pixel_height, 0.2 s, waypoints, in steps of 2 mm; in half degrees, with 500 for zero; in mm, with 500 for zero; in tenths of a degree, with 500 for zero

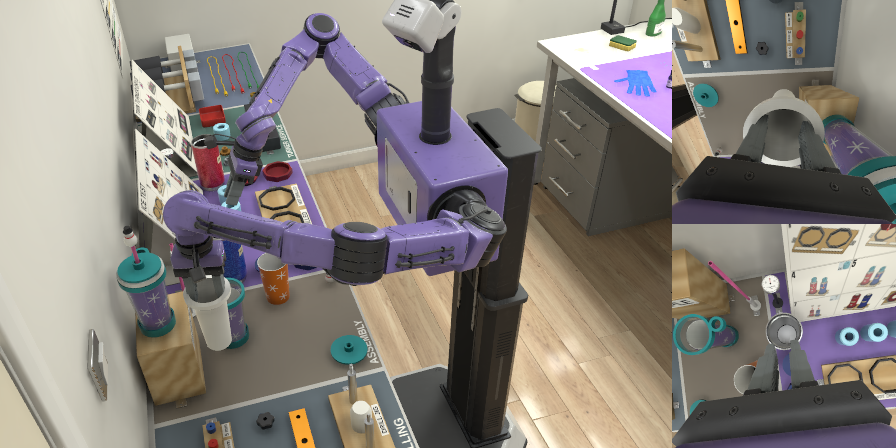R -320 954 1348, -41 91 -11, -27 -1 96, 20. L -316 924 968, 0 100 0, -100 0 -3, 44. Base. Camera 2019, -4 62 79, 100 6 0

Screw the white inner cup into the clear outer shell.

R231196532 L205267562500466500512 B500500500
